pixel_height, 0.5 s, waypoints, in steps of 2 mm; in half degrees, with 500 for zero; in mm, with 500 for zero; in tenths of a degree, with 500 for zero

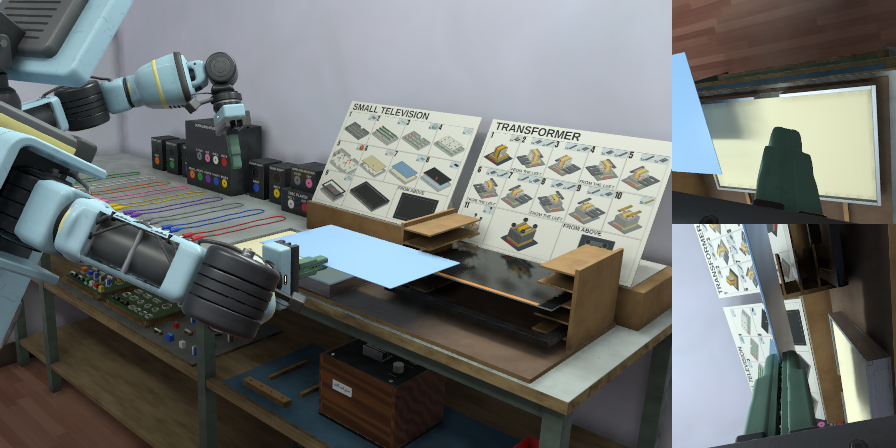R -19 431 1235, 70 0 71, 0 100 0, 1. L -214 307 1539, 18 94 -28, -34 33 88, 0. Base. Camera 1353, 1 28 96, 100 -3 0

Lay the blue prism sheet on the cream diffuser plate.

R254240458501499500499 L235162523500500500501 B500500500
